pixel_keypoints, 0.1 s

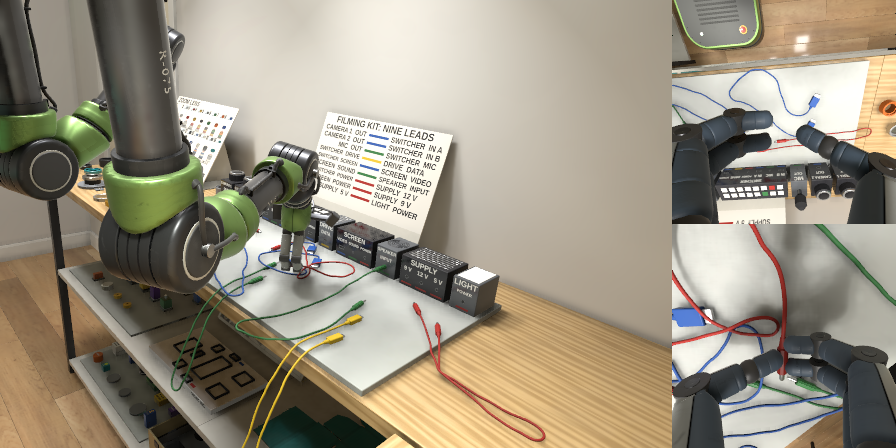R -85 88 965, -7 94 32, -10 32 -94, 0, tips 0 -9 126, 12 8 131, -12 8 130. L -407 -174 1075, -8 94 32, -56 -31 77, 20, tips 0 19 130, 12 -18 131, -12 -18 131. Base. Camera 447, 7 -94 -33

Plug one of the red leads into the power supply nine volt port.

R460470496458553493457557499t500512492i500488492m500489493 L318302500318382503323387498t500500499i500500500m500500500 B500500500
